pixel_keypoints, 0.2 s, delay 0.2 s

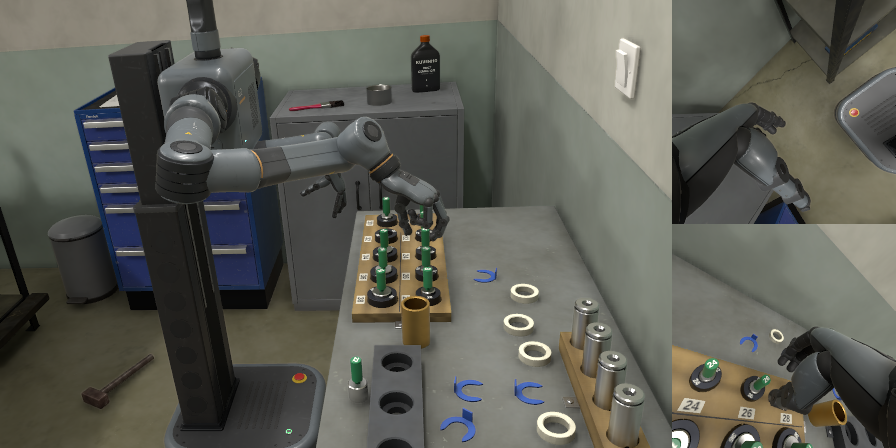R 173 12 1273, 11 90 42, 91 8 -40, 39, tips 17 19 123, 26 74 124, 6 75 125, -13 40 66. L -49 -66 1972, -55 69 47, -83 -51 -23, 96, tips 17 13 122, 29 -106 123, 6 -107 125, -18 -107 121. Base. Camera 1543, -8 -90 -42

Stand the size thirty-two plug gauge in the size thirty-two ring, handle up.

R574453441564535449589545437t500500500i500500500m500500500r500500499 L505426500 B500500500
